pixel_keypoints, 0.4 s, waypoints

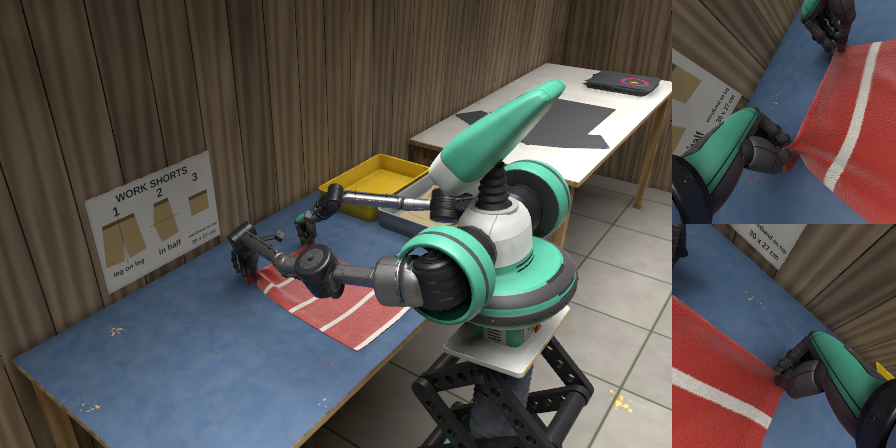R -93 63 1913, 1 87 50, -79 -30 54, 1, tips 14 36 125, 22 50 126, 2 52 127, -13 47 122, -28 49 110. L -247 144 1773, 3 86 51, 16 50 -85, 0, tips 18 -37 124, 22 -53 126, 2 -48 126, -12 -47 122, -28 -49 109. Base. Camera 1035, -3 -87 -50

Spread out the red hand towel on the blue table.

R468483505471532506468530503t506542477i496475487m503486492r500500500l500500500 L413523504416576503416571503t503461478i495527486m504511493r500500500l500500500 B500500500
